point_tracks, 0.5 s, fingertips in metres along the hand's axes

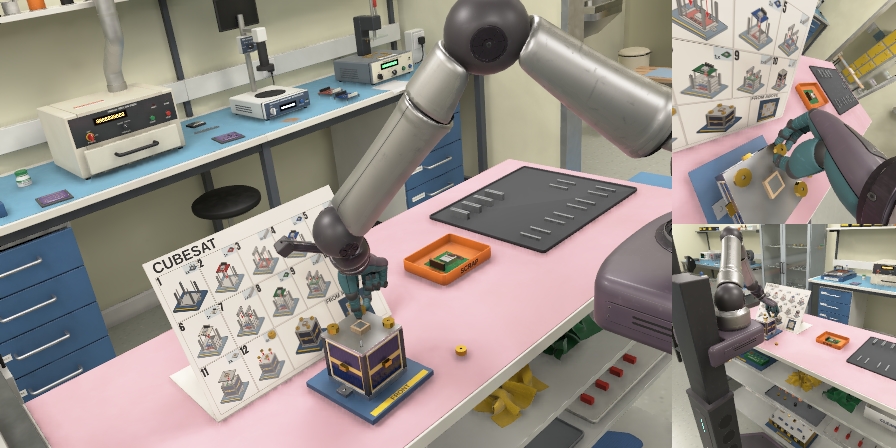R 42 149 1119, 13 90 41, 23 -43 87, 10, tips 15 34 124, 24 60 125, 6 60 124, -10 43 56, -22 42 51. Base. Camera 1585, -14 -90 -41
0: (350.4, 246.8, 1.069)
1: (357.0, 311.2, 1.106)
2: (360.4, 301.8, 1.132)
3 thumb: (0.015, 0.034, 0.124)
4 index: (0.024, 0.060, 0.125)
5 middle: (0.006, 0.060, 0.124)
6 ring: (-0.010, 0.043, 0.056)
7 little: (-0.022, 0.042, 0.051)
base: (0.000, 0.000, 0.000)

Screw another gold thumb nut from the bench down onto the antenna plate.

0: (348.9, 247.3, 1.071)
1: (352.0, 308.0, 1.120)
2: (363.0, 305.8, 1.121)
3 thumb: (0.019, 0.056, 0.116)
4 index: (0.021, 0.047, 0.120)
5 middle: (0.006, 0.052, 0.121)
